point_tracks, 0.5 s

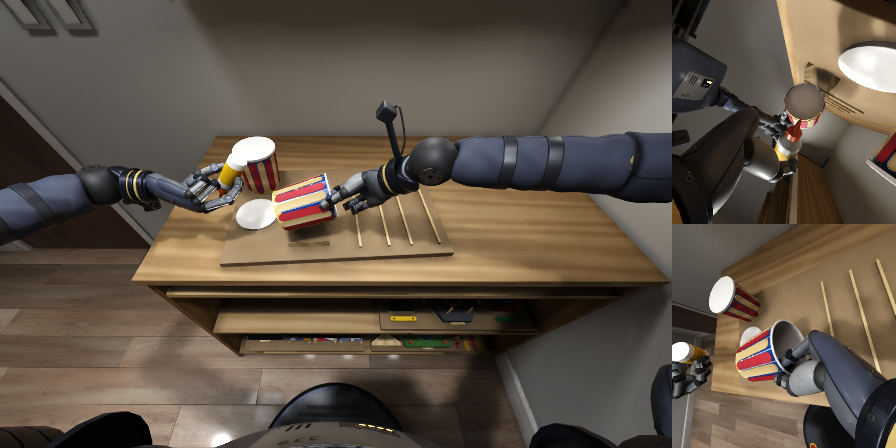R -21 -43 512, -87 46 17, 7 -24 97, 0, tips 15 38 125, 24 51 126, 7 54 125, -10 40 62, -21 40 56. L -216 -98 504, 77 -57 29, -63 -76 15, 30, tips 16 -23 125, 24 -66 125, 6 -68 126, -10 -43 55, -22 -42 50. Base. Head 1 50. Camera 516, 0 -64 -77
0: (377.0, 173.4, 0.491)
1: (324.5, 202.8, 0.502)
2: (325.5, 201.3, 0.521)
3: (0.015, 0.038, 0.125)
4: (0.024, 0.051, 0.126)
5: (0.007, 0.054, 0.125)
6: (-0.010, 0.040, 0.062)
7: (-0.021, 0.040, 0.056)
10: (173.7, 208.0, 0.470)
11: (222.8, 166.5, 0.508)
12: (236.5, 184.3, 0.501)
13: (0.016, -0.023, 0.125)
14: (0.024, -0.066, 0.125)
15: (0.006, -0.068, 0.126)
16: (-0.010, -0.043, 0.055)
17: (-0.022, -0.042, 0.050)
base: (0.000, 0.000, 0.000)
head: (0.022, 0.873)

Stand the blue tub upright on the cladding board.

0: (368.6, 155.9, 0.454)
1: (324.8, 197.4, 0.505)
2: (326.1, 192.6, 0.521)
3: (0.017, 0.056, 0.117)
4: (0.021, 0.041, 0.122)
5: (0.006, 0.048, 0.121)
6: (-0.010, 0.041, 0.058)
7: (-0.021, 0.041, 0.053)
10: (173.7, 208.1, 0.470)
11: (224.9, 169.2, 0.507)
12: (234.4, 181.6, 0.502)
13: (0.015, -0.032, 0.123)
14: (0.024, -0.063, 0.124)
15: (0.006, -0.062, 0.124)
head: (0.020, 0.872)
